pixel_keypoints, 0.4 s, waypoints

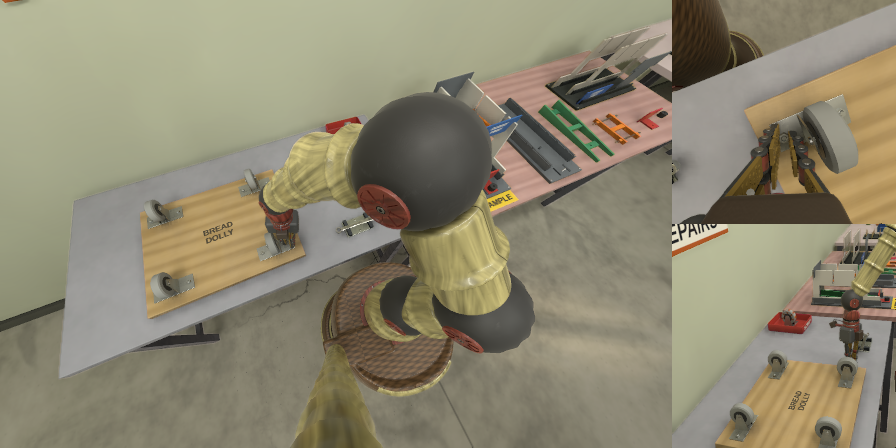R -170 60 795, -9 44 89, -99 1 -11, 13. Camera 796, 0 -42 -91

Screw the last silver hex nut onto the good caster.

R447502500454524496449522503
